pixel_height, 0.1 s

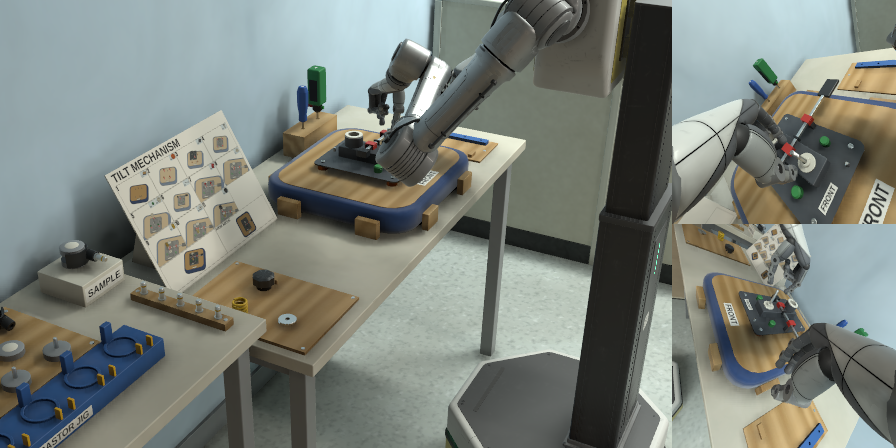R 348 936 2391, -1 100 -1, -98 -1 -19, 26, tips 15 29 134, 26 72 136, 7 72 135, -11 43 71. L 127 925 2239, 0 100 0, 52 0 -86, 23, tips 14 -23 134, 16 -78 135, 7 -47 80, -11 -43 71. Base. Camera 1116, 0 48 88, 100 0 0

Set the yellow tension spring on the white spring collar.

R467104180500500500501t500499499i500500500m500500500r500500500 L383124196500500500501t500500500i500500500m500500500r500500500 B500500500
